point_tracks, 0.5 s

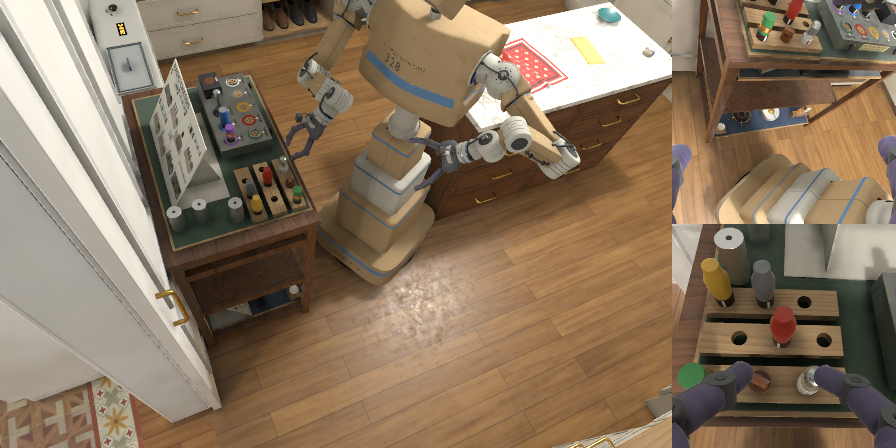R -145 -244 1506, -65 57 49, -37 -81 45, 42, tips 0 -30 146, 0 29 146. L 245 -183 1406, -75 12 65, -9 -99 8, 126, tips 0 75 146, 0 -74 147. Base. Camera 2224, 8 -52 -85
0: (313.9, 123.6, 1.447)
1: (293.9, 155.5, 1.492)
2: (287.8, 141.6, 1.520)
3: (0.000, -0.030, 0.146)
4: (0.000, 0.029, 0.146)
10: (450.9, 154.6, 1.328)
11: (412.6, 139.8, 1.411)
12: (417.5, 186.6, 1.400)
13: (0.000, 0.075, 0.146)
14: (0.000, -0.074, 0.147)
base: (0.000, 0.000, 0.000)

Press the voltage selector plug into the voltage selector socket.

0: (321.5, 147.6, 1.516)
1: (303.0, 177.7, 1.563)
2: (296.9, 164.0, 1.591)
4: (0.000, 0.028, 0.146)
10: (450.9, 154.5, 1.328)
11: (412.5, 139.7, 1.411)
12: (417.4, 186.5, 1.400)
